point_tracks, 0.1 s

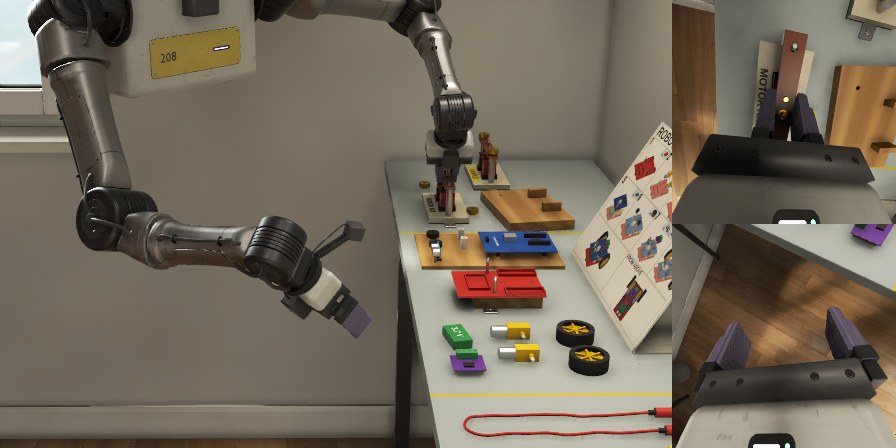R 3 131 1524, 50 55 67, 61 33 -72, 94. L 238 -111 2174, 0 66 75, 100 0 1, 21. Base. Camera 1557, 0 -94 -35
0: (294.8, 268.3, 1.444)
1: (314.5, 295.1, 1.566)
2: (360.3, 324.3, 1.483)
10: (450.1, 131.0, 2.084)
11: (454.7, 171.5, 2.174)
12: (435.6, 171.6, 2.174)
base: (0.000, 0.000, 0.000)

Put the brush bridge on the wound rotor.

0: (294.7, 268.2, 1.444)
1: (314.4, 295.0, 1.566)
2: (360.3, 324.2, 1.483)
10: (450.1, 131.4, 2.084)
11: (456.9, 171.9, 2.174)
12: (433.2, 172.0, 2.174)
